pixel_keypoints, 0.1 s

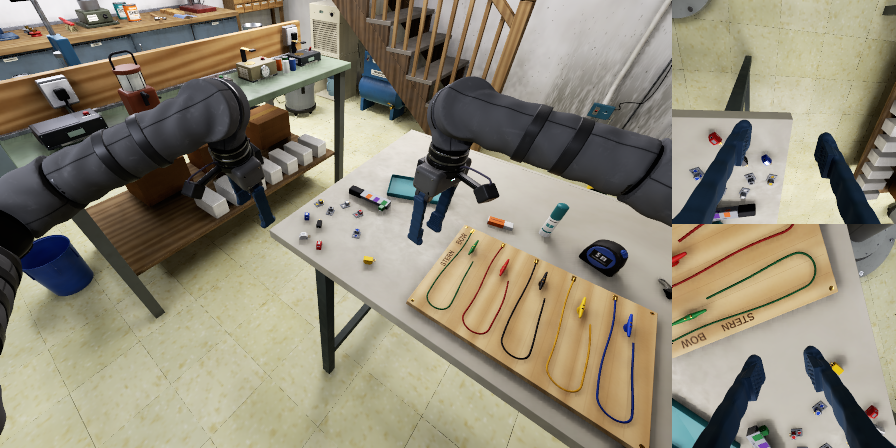R 186 12 614, 0 73 68, -79 41 -45, 44. L -177 -35 644, 0 53 85, -72 -59 37, 71. Camera 551, 0 -72 -69

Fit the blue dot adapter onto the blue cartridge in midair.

R584432542575493534569510539 L415431524427458522433486547
